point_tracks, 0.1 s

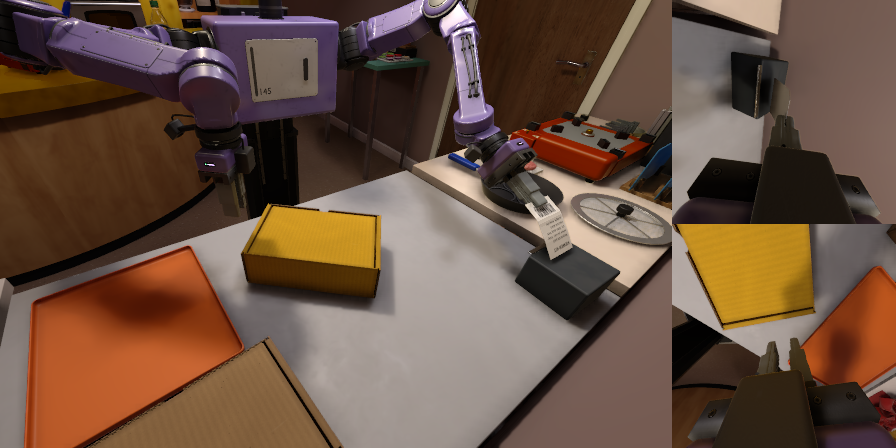R -188 -34 558, -4 79 61, -13 61 -78, 19. L 392 -43 588, 44 84 -33, 25 -47 -85, 0. Base. Camera 467, 4 -79 -62
0: (220.9, 143.0, 0.484)
1: (237.6, 198.8, 0.573)
2: (229.4, 210.5, 0.543)
10: (497.3, 154.2, 0.628)
11: (539.2, 198.0, 0.580)
12: (530.8, 203.5, 0.597)
base: (0.000, 0.000, 0.000)

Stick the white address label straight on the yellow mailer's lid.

0: (220.9, 142.9, 0.484)
1: (237.6, 198.8, 0.573)
2: (229.4, 210.4, 0.543)
10: (477.6, 140.1, 0.619)
11: (515.8, 184.7, 0.569)
12: (508.1, 190.4, 0.587)
